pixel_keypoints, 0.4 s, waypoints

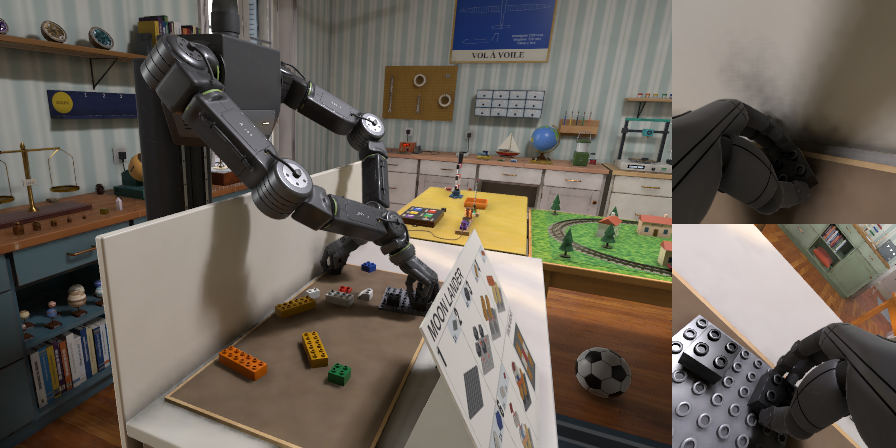R 208 188 1021, -3 96 27, 94 12 -31, 25, tips 12 18 104, 19 55 105, 4 56 105, -9 36 47, -18 35 43. L -6 126 1233, -12 84 53, 95 -6 31, 26, tips 13 -19 104, 19 -57 105, 5 -57 105, -9 -35 48, -18 -35 43. Base. Camera 481, 3 -96 -27

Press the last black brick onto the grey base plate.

R588550502578618500589621505t506536485i498482494m500484493r500500500l501499501 L502513500502562498492564502t501472490i498515496m500513495r499500499l501501501 B500500500
